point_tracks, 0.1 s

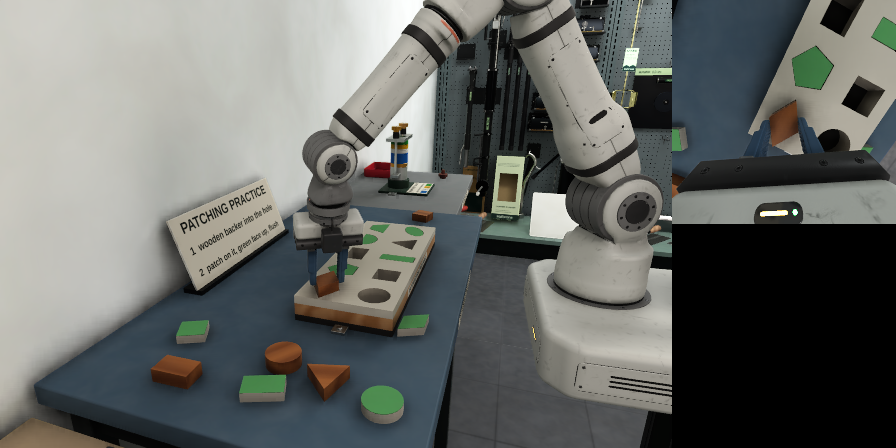R -16 91 823, -3 86 50, 98 -7 19, 39. Base. Camera 420, -1 -95 -32
0: (327.1, 215.5, 0.762)
1: (309.2, 276.2, 0.817)
2: (342.0, 273.0, 0.828)
base: (0.000, 0.000, 0.000)

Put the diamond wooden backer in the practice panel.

0: (327.2, 218.5, 0.764)
1: (310.2, 278.8, 0.819)
2: (341.0, 275.8, 0.830)
